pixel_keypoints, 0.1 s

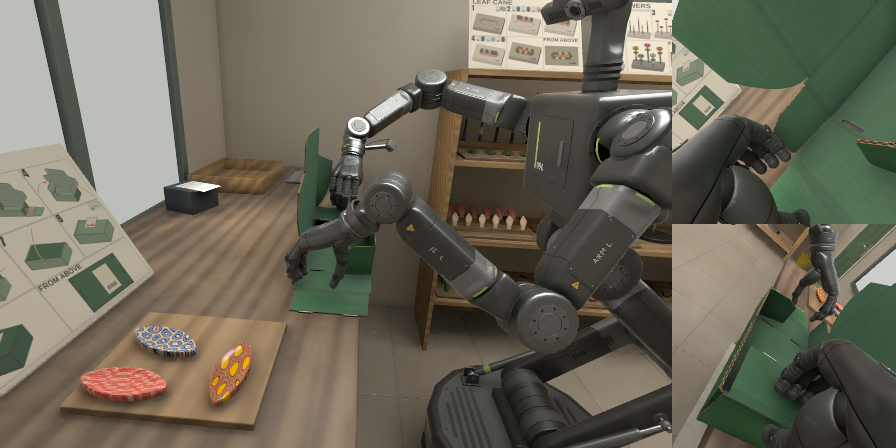R 40 -46 984, -9 97 21, -15 19 -97, 33, tips 15 22 124, 21 70 125, 4 71 125, -12 71 122, -28 73 109. L -34 100 707, -15 91 40, 91 28 -31, 51, tips 15 -14 124, 21 -80 125, 4 -81 125, -12 -81 122, -27 -83 109. Base. Camera 1167, 4 -93 -35

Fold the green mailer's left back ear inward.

R518415503516479509514484502t500500500i500499500m501503504r500500500l500500500 L480498469482593475456570481t500493500i500504500m500502500r500505500l500505500 B500500500
